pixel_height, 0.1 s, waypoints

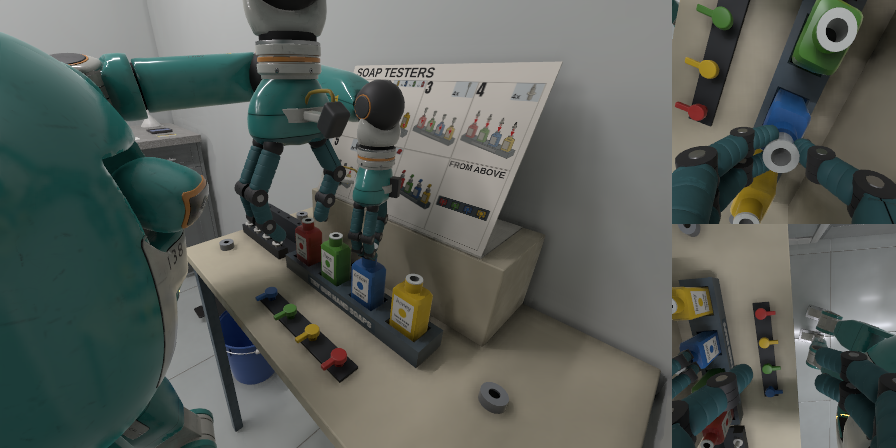R -45 152 326, -1 100 0, -77 -1 -63, 49, tips 0 -33 145, 12 32 147, -12 32 146. L 61 280 474, -1 100 -3, 49 3 87, 10, tips 0 15 146, 12 -12 147, -12 -13 147. Base. Camera 427, 0 44 90, 100 0 0

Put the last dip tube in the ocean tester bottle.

R297216276500499500501t500500500i500500500m500500500 L369247145500499500509t500505499i500495500m500495500 B500500500
